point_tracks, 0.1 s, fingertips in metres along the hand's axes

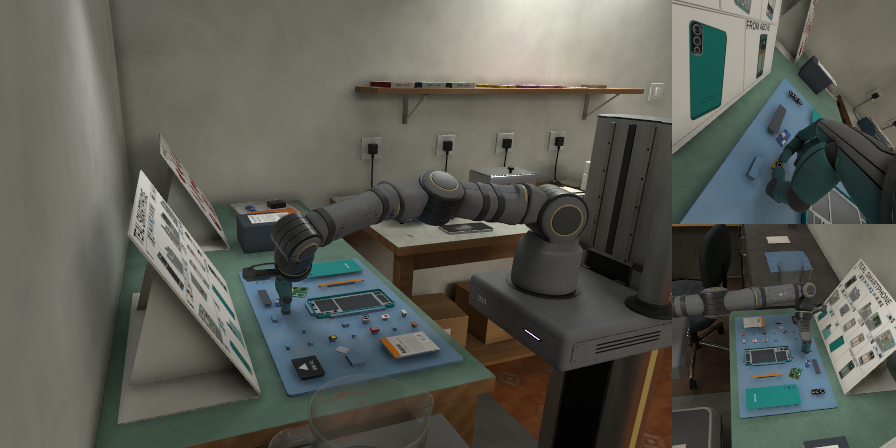R -98 165 927, -1 95 32, -18 -32 93, 2, tips 15 27 91, 16 47 92, 5 37 56. Base. Camera 452, 1 -95 -30
0: (282.6, 251.1, 0.888)
1: (284.4, 311.9, 0.917)
2: (283.4, 306.2, 0.938)
3 thumb: (0.015, 0.027, 0.091)
4 index: (0.016, 0.047, 0.092)
5 middle: (0.005, 0.037, 0.056)
base: (0.000, 0.000, 0.000)

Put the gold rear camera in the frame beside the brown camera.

0: (285.8, 247.7, 0.887)
1: (287.8, 308.2, 0.917)
2: (285.7, 303.4, 0.935)
3 thumb: (0.016, 0.032, 0.089)
4 index: (0.016, 0.043, 0.090)
5 middle: (0.005, 0.037, 0.054)
